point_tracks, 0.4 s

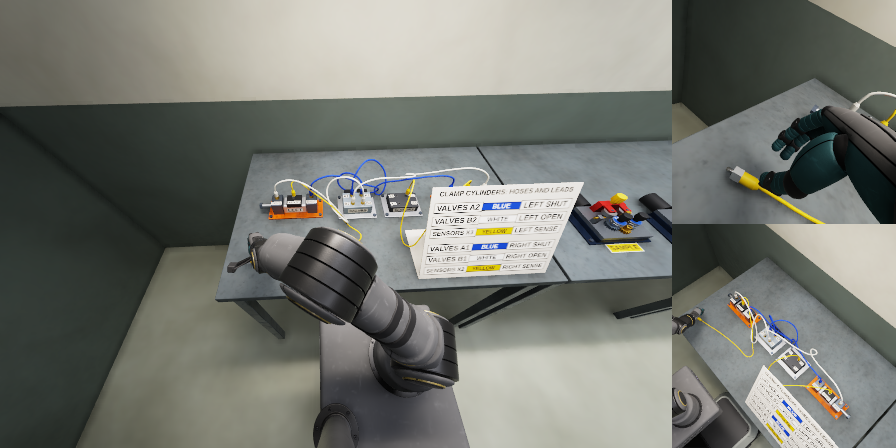R -264 88 713, -36 53 77, -24 -85 47, 25, tips 13 21 105, 20 58 106, 6 58 105. Base. Camera 1544, 0 -59 -81
0: (255.4, 232.1, 0.621)
1: (252.6, 257.2, 0.702)
2: (251.7, 244.5, 0.723)
3: (0.013, 0.021, 0.105)
4: (0.020, 0.058, 0.106)
5: (0.006, 0.058, 0.105)
base: (0.000, 0.000, 0.000)

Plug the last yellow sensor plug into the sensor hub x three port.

0: (254.6, 238.8, 0.648)
1: (252.2, 262.4, 0.730)
2: (250.9, 250.1, 0.750)
3: (0.014, 0.020, 0.105)
